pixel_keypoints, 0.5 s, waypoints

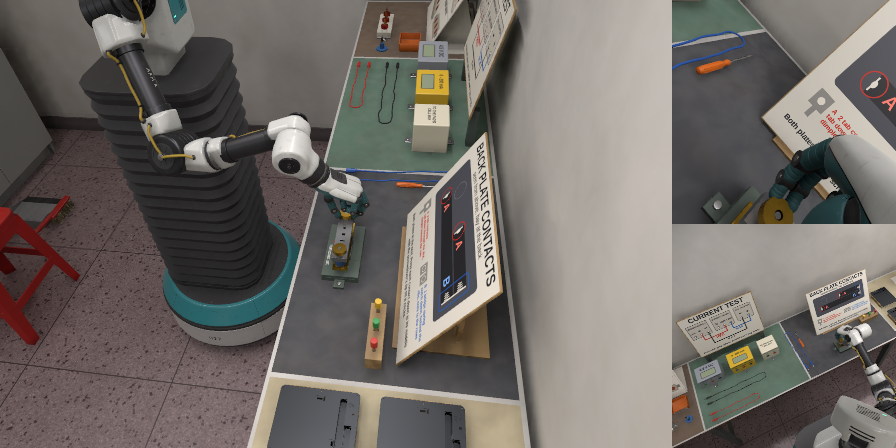R 22 -27 1133, 5 70 71, 99 -12 5, 21, tips 15 30 123, 24 66 125, 6 65 124, -10 40 61, -21 39 55. Base. Camera 877, -5 -70 -71

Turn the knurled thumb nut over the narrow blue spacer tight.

R507420500506475508512485492t502514496i498494498m499494498r500501496l500501496 B500500500
